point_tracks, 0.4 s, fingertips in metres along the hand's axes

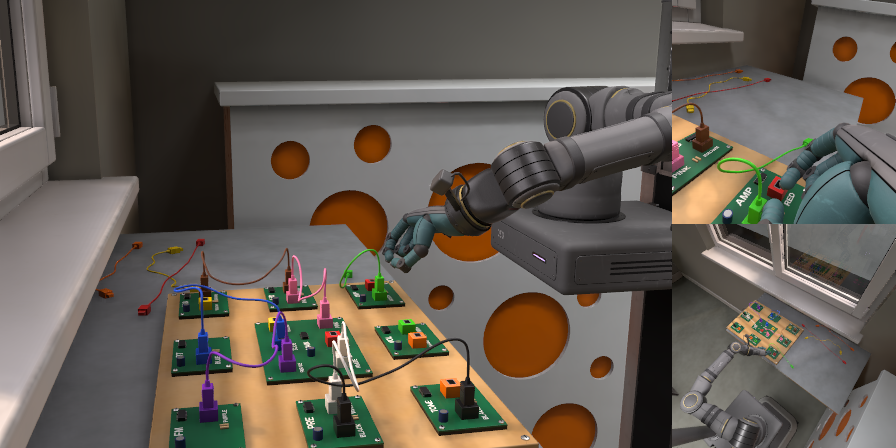R 70 56 974, -59 80 9, -27 -30 92, 7, tips 17 26 89, 15 53 91, 6 38 53. Base. Camera 1133, -1 -98 -22
0: (444.6, 191.6, 0.963)
1: (392.5, 269.7, 0.962)
2: (385.8, 262.6, 0.986)
3 thumb: (0.017, 0.026, 0.089)
4 index: (0.015, 0.053, 0.091)
5 middle: (0.006, 0.038, 0.053)
base: (0.000, 0.000, 0.000)

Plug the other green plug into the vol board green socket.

0: (449.6, 182.1, 0.961)
1: (397.6, 260.5, 0.960)
2: (390.4, 253.2, 0.985)
3 thumb: (0.016, 0.025, 0.090)
4 index: (0.015, 0.054, 0.091)
5 middle: (0.006, 0.036, 0.061)
